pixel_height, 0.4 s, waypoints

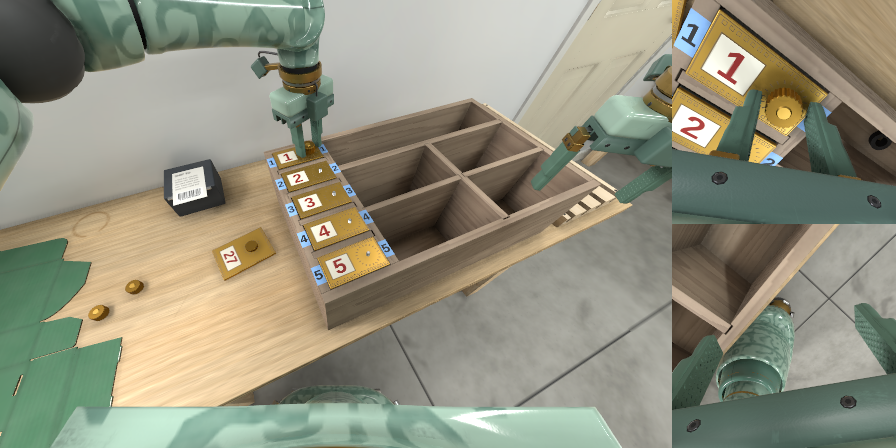R 373 262 255, -1 100 0, 98 1 -21, 110. L -57 315 428, 0 100 0, 66 0 75, 37. Base. Head 0 54. Camera 500, 0 81 58, 100 0 0

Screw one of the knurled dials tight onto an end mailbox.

R582186237 L308144184500411500500
